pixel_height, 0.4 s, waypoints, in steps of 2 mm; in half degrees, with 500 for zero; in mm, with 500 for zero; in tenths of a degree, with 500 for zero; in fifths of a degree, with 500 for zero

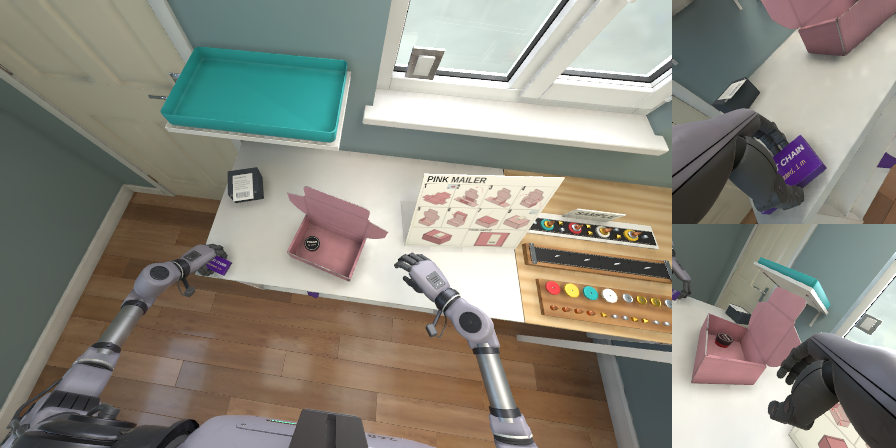R 204 711 119, -27 90 33, -44 -42 79, 32, tips 15 24 124, 23 71 125, 5 70 125, -13 71 122, -33 71 110. L -436 847 173, 0 100 0, -48 0 -88, 50, tips 15 -12 125, 23 -77 126, 5 -76 126, -13 -75 122, -33 -71 109. Base. Head 7 69. Camera 1644, 0 93 36, 100 0 0

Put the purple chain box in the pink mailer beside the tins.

R402271467500500500501t500500500i500501501m500500500r500500500l500500500 L211260418500500500485t501481498i499510499m500505499r500502500l500500500
